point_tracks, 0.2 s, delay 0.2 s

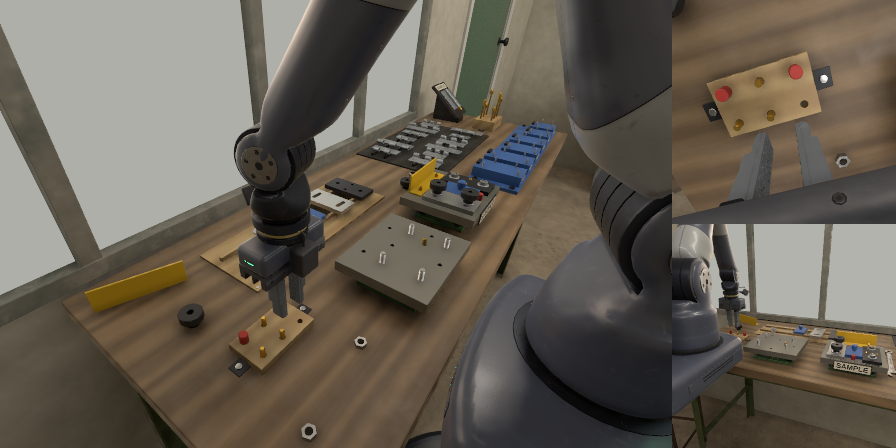R -68 110 492, -2 84 55, 59 -43 68, 24. Base. Camera 438, 2 -84 -54
0: (281.8, 230.7, 0.426)
1: (276.6, 308.9, 0.478)
2: (297.7, 290.9, 0.507)
base: (0.000, 0.000, 0.000)

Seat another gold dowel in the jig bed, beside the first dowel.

0: (272.5, 247.2, 0.430)
1: (267.8, 323.3, 0.480)
2: (289.3, 304.7, 0.510)
